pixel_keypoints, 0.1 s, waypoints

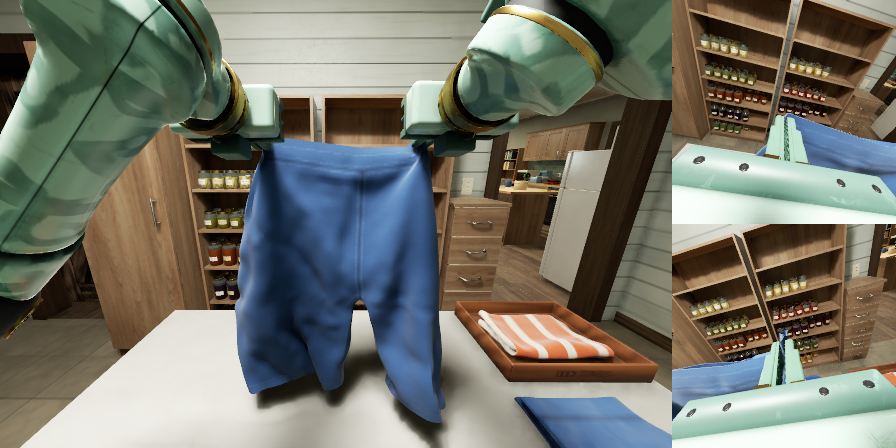R 135 -133 349, 0 -8 100, 100 1 0, 6. L -117 -128 350, 3 -7 100, 100 0 -3, 3. Base. Head 0 14. Camera 481, 0 -97 -25

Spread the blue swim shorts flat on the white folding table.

R631319506580372504593372503 L382324506429375504418375503 B500500500 E500504
